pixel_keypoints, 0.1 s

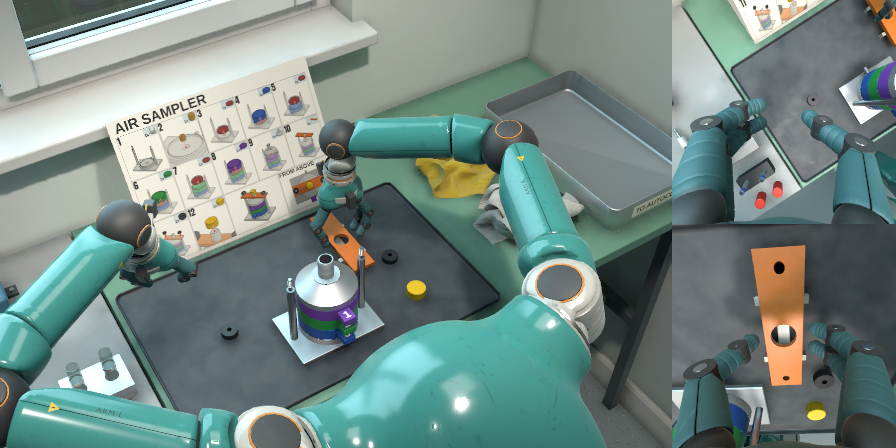R 10 19 1675, 2 72 69, 86 -37 36, 55, tips 0 -37 145, 12 35 147, -12 35 147. L -277 83 1382, 5 34 94, 100 4 -7, 39, tips 0 28 146, 12 -27 147, -12 -27 147. Base. Camera 1222, -1 -72 -70

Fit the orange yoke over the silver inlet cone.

R503451504490528504518509503t500505500i500494500m500495500 L310540500346576500312574500t500500500i500500500m500500500
